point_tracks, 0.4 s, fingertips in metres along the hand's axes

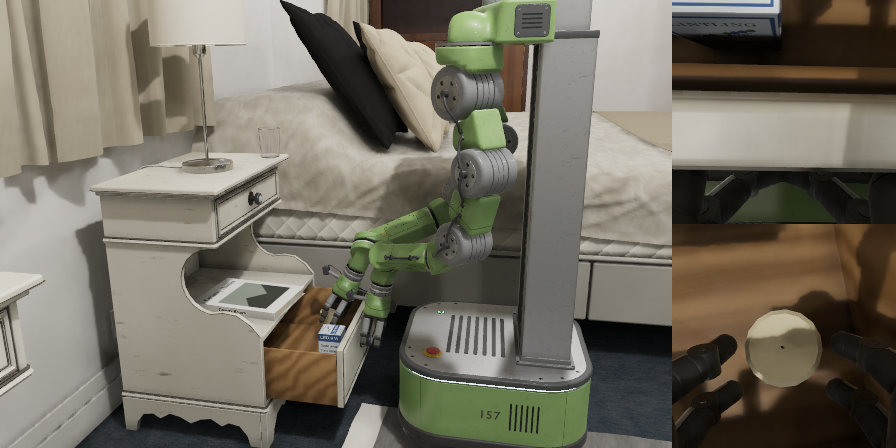R -8 276 1856, -37 84 40, 37 -26 89, 62, tips 18 -39 147, 18 39 147, -18 38 147, -18 -38 147. L 97 324 1705, -14 94 31, 24 -27 93, 8, tips 19 12 145, 18 -12 145, -18 -5 141, -18 5 141. Camera 968, -2 -96 -26
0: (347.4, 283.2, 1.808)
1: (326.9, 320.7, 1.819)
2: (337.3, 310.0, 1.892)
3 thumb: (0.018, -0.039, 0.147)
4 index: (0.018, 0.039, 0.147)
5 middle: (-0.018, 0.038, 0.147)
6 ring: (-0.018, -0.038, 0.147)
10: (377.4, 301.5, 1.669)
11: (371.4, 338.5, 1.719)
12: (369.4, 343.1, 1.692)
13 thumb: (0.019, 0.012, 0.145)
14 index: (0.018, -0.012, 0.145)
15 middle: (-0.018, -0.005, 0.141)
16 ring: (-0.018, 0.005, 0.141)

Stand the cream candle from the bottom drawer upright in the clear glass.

0: (345.6, 280.2, 1.810)
1: (320.6, 314.5, 1.824)
2: (331.1, 304.2, 1.897)
5 middle: (-0.018, 0.039, 0.147)
6 ring: (-0.018, -0.039, 0.147)
10: (379.0, 301.2, 1.667)
11: (372.9, 339.0, 1.713)
12: (371.5, 342.3, 1.694)
13 thumb: (0.018, -0.012, 0.132)
14 index: (0.022, 0.027, 0.117)
15 middle: (-0.018, 0.022, 0.123)
16 ring: (-0.018, -0.022, 0.123)
